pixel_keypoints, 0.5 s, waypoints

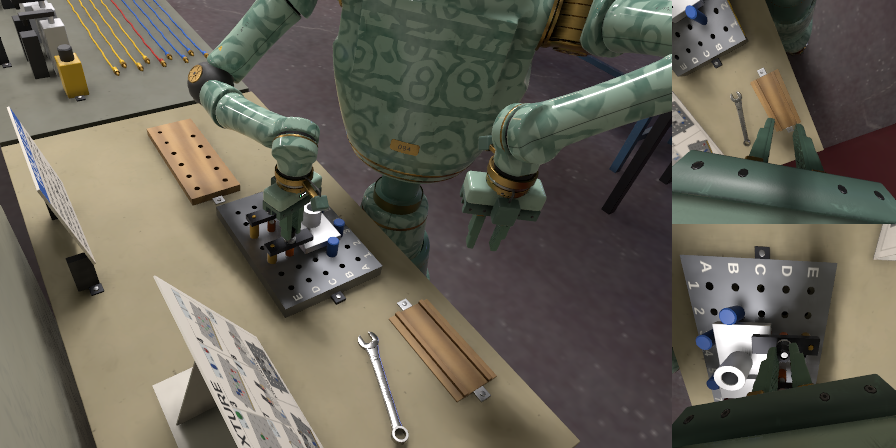R -89 12 1018, -10 73 68, -66 46 -59, 16. L 238 27 830, -9 71 70, 99 12 1, 27. Base. Camera 1681, 10 -71 -69

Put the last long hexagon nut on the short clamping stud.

R457440505460506502450516507 L669439500
